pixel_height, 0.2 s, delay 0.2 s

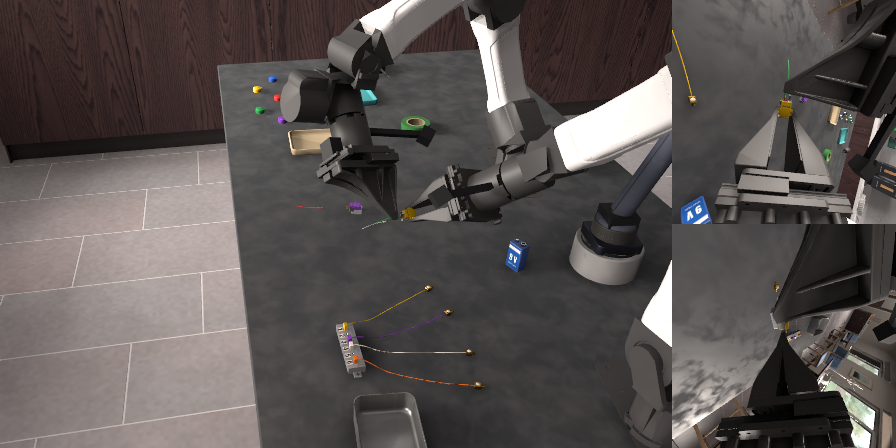R 88 502 760, 21 67 -71, 50 -70 -52, 0. L 121 508 767, -64 65 40, -21 -66 72, 16. Camera 599, 1 57 82, 100 -1 0

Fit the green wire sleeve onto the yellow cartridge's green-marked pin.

R392211097500500500515 L413212091500500500497
